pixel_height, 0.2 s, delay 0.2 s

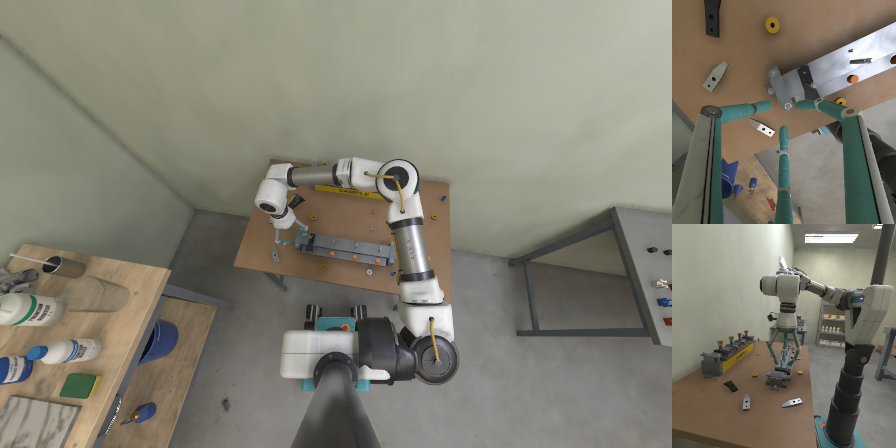R -173 902 360, 6 100 0, 44 -3 -90, 43, tips 0 -28 199, 24 14 200, -24 14 199. Base. Camera 1029, 0 91 41, 100 0 0

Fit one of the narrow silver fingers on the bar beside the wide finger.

R292234127500500500501t500500500i500500500m500500500 B509503537
